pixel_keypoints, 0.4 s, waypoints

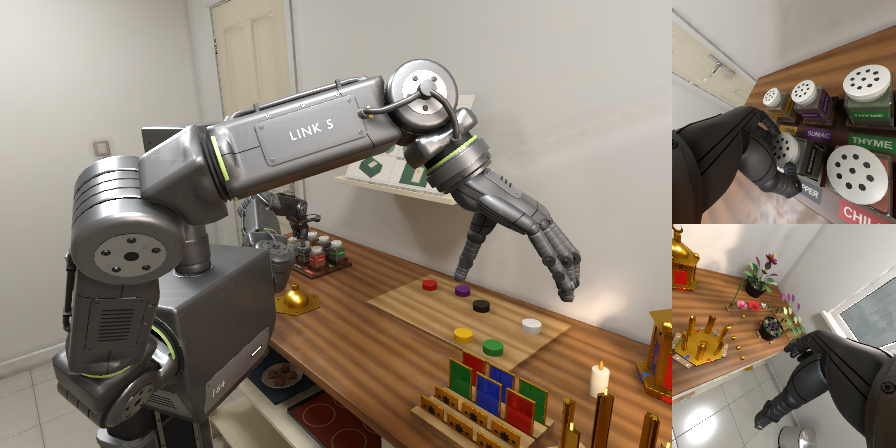R 179 56 451, 5 96 29, 92 7 -38, 81, tips 13 -10 103, 18 89 104, 3 90 105, -11 90 102, -24 88 86. L -117 81 1660, 4 96 29, -5 29 -96, 25, tips 13 -15 90, 13 -67 92, 5 -37 56, -8 -35 50, -18 -34 45. Base. Camera 1491, -5 -96 -29

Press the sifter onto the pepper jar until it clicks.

R680406500622571500726588500 L466480501467529497469523504t500504500i500498500m500500504r500500502l500500502 B500500500
